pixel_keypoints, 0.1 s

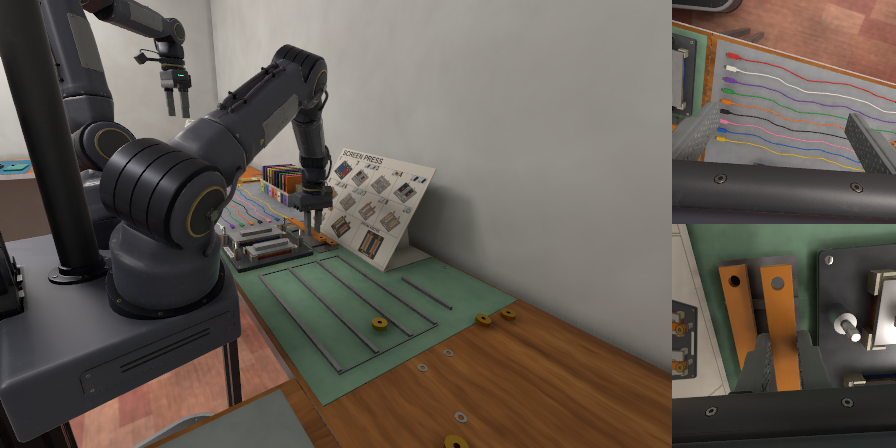R -71 19 974, -4 94 34, -83 16 -54, 21. L -496 -350 1000, -4 94 35, -69 -28 66, 110. Base. Camera 408, 4 -94 -35

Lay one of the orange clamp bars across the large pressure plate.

R473433487477489487468493490 L338271499336332500351335500
